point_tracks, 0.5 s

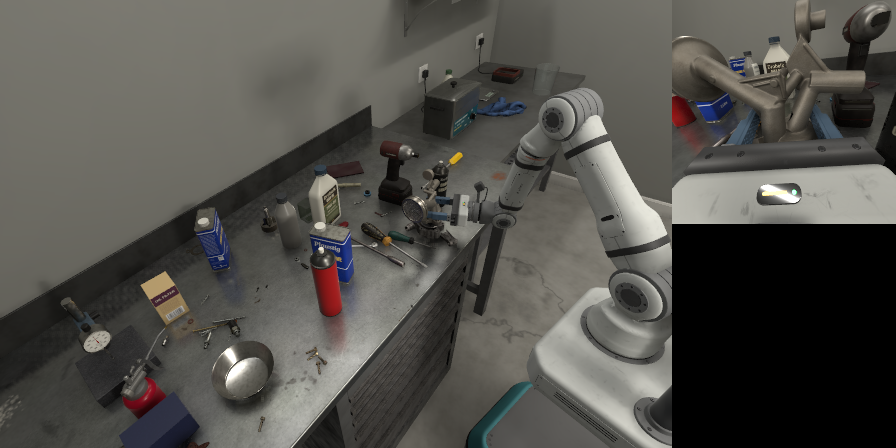R 297 -55 1191, -94 -12 31, 31 -60 74, 72. Base. Camera 853, -10 -76 -64
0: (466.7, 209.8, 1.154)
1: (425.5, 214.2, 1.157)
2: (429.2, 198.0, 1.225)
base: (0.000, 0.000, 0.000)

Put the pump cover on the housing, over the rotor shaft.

0: (466.3, 213.0, 1.162)
1: (425.5, 216.4, 1.168)
2: (428.8, 201.8, 1.230)
